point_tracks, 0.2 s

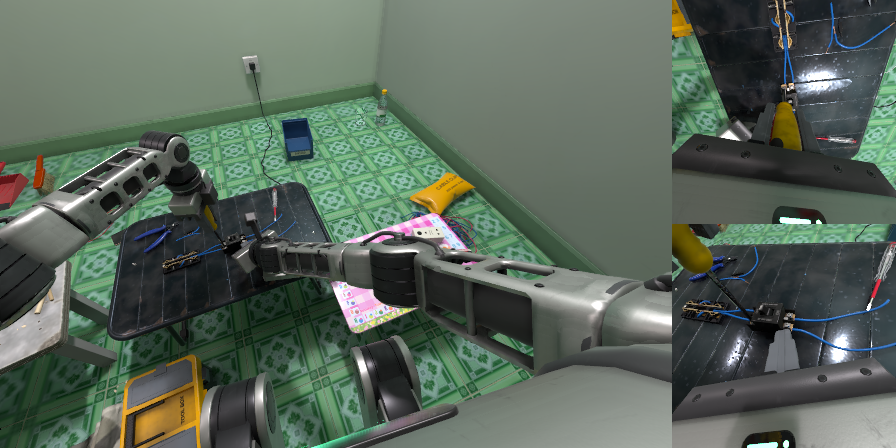R -249 62 710, -59 -4 81, 68 -57 47, 0. L -307 -4 624, 0 62 78, -5 -78 62, 27. Base. Head -15 50. Camera 889, 0 -64 -77
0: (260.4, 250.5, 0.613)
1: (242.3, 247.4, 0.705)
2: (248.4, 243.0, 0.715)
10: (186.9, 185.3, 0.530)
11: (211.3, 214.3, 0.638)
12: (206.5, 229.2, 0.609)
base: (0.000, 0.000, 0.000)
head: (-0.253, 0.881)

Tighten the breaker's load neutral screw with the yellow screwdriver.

0: (260.6, 250.7, 0.614)
1: (242.4, 247.5, 0.706)
2: (248.5, 243.2, 0.715)
10: (186.1, 184.1, 0.529)
11: (209.2, 217.8, 0.628)
12: (207.3, 224.2, 0.616)
